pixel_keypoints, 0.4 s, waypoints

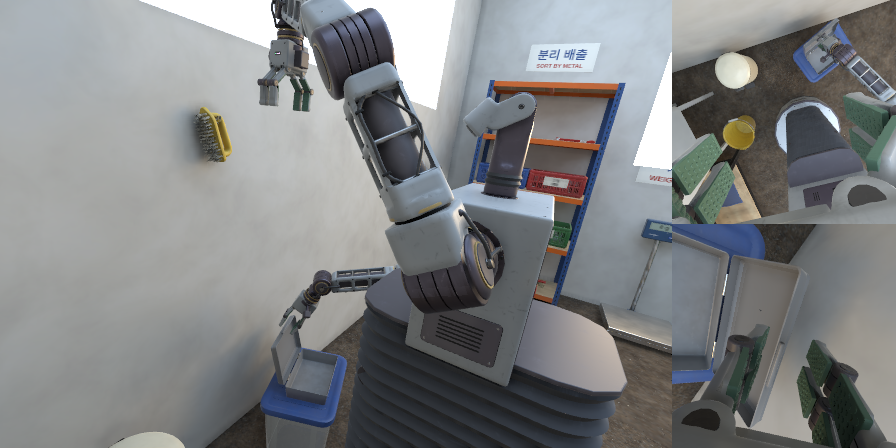R -183 393 1345, -57 76 31, -80 -60 -2, 42. L -125 -289 855, -11 96 26, 53 -17 83, 112. Camera 1269, 11 -96 -27

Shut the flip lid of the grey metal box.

R467623507457661507443645507 L453249500465331500431322500
